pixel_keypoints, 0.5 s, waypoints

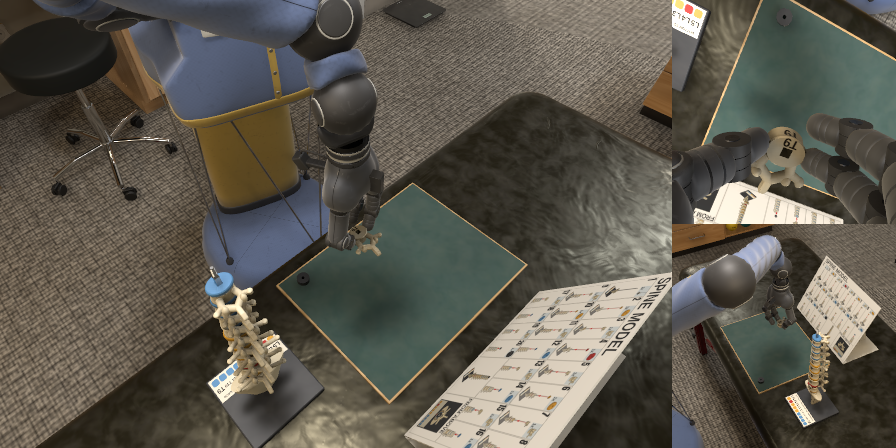R 29 9 763, 7 58 81, 42 -75 51, 25, tips 0 -22 176, 15 26 178, -15 24 180. Base. Camera 1551, -3 -61 -79

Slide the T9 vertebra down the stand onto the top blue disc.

R439361188451478237463452233t500507498i500500500m500489497 B500500500
